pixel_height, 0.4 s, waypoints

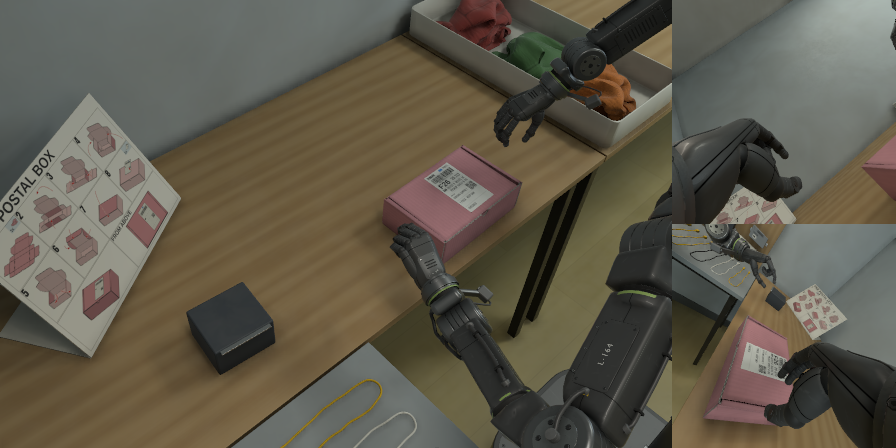R 379 906 1060, -11 99 -3, -94 -11 -32, 35, tips 13 16 104, 18 63 105, 4 63 105, -10 64 102, -23 65 92. L 129 909 783, -41 50 76, 23 87 -44, 16, tips 13 -20 105, 13 -59 105, 5 -37 62, -8 -34 55, -18 -33 50. Base. Camera 1076, 1 74 67, 100 -1 0

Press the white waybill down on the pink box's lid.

R532117188497521506501t499500500i499500500m500500500r500500500l500500500 L404239168500500500499t500500500i500499501m500500500r500500499l500500500 B500500500
